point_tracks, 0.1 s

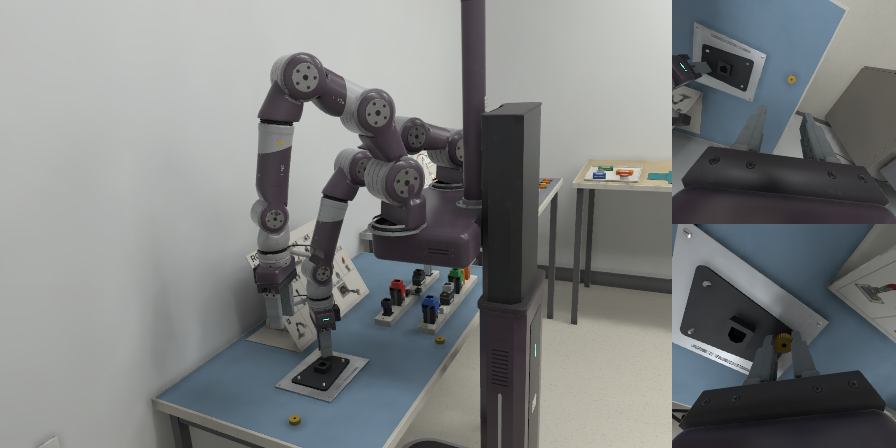R -28 326 1450, 9 95 30, -24 -27 93, 23. L -114 195 1170, 8 95 29, -31 30 -90, 48. Base. Camera 762, -8 -95 -29
0: (320.0, 306.0, 1.414)
1: (326.2, 351.7, 1.430)
2: (322.4, 343.7, 1.470)
10: (274.6, 262.3, 1.134)
11: (274.4, 322.9, 1.139)
12: (287.3, 308.1, 1.200)
base: (0.000, 0.000, 0.000)

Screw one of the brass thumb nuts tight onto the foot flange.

0: (320.3, 308.1, 1.416)
1: (325.7, 352.1, 1.439)
2: (323.4, 347.3, 1.463)
10: (274.6, 262.4, 1.134)
11: (274.4, 322.9, 1.139)
12: (287.3, 308.2, 1.200)
